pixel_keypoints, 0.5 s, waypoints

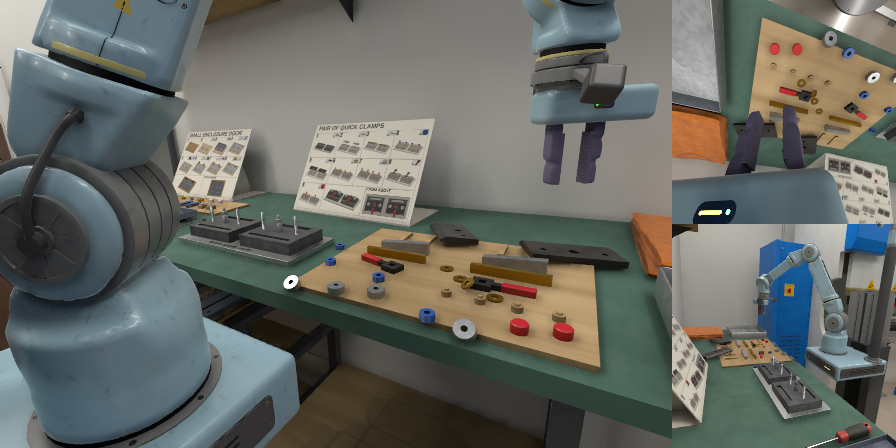R 246 -57 388, 6 96 27, -100 4 9, 24. Base. Camera 267, -6 -96 -28

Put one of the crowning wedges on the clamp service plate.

R703323745704455753684462701 B500500500
